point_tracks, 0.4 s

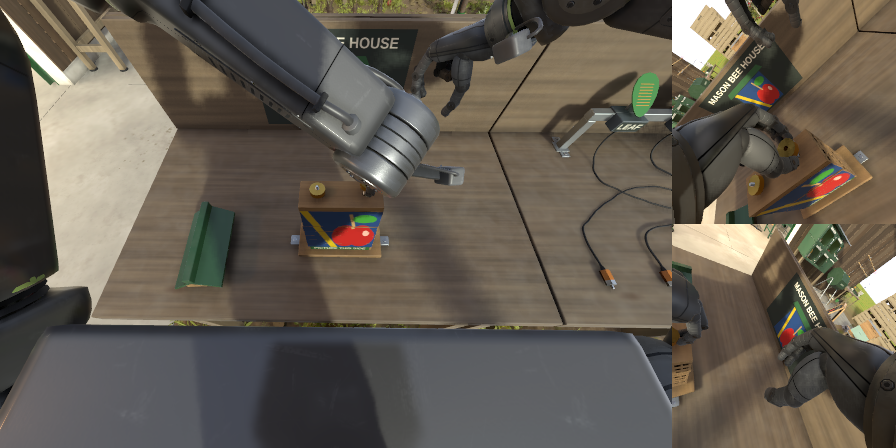R 155 -198 394, 0 48 88, -63 -68 37, 40, tips 13 13 104, 20 66 105, 5 66 105, -8 34 56, -18 33 50. L 55 -68 412, -1 48 88, -2 88 -48, 20, tips 13 -23 104, 19 -56 105, 6 -56 105, -9 -36 47, -19 -36 42. Base. Camera 564, 0 -48 -88
0: (467.4, 5.4, 0.289)
1: (447.3, 109.0, 0.383)
2: (417.9, 90.3, 0.405)
3: (0.013, 0.013, 0.104)
4: (0.020, 0.066, 0.105)
5: (0.005, 0.066, 0.105)
6: (-0.008, 0.034, 0.056)
7: (-0.018, 0.033, 0.050)
10: (379.7, 122.3, 0.306)
11: (368.3, 192.1, 0.402)
12: (367.3, 172.8, 0.422)
13: (0.013, -0.023, 0.104)
14: (0.019, -0.056, 0.105)
15: (0.006, -0.056, 0.105)
16: (-0.009, -0.036, 0.047)
17: (-0.019, -0.036, 0.042)
base: (0.000, 0.000, 0.000)

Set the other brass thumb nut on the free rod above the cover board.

0: (467.1, 5.6, 0.289)
1: (447.1, 109.0, 0.383)
2: (417.7, 90.3, 0.406)
3: (0.013, 0.012, 0.104)
7: (-0.017, 0.033, 0.049)
10: (378.3, 124.9, 0.309)
11: (367.2, 189.9, 0.409)
12: (366.6, 177.7, 0.421)
13: (0.014, -0.036, 0.101)
14: (0.019, -0.050, 0.103)
15: (0.005, -0.050, 0.103)
17: (-0.018, -0.036, 0.042)
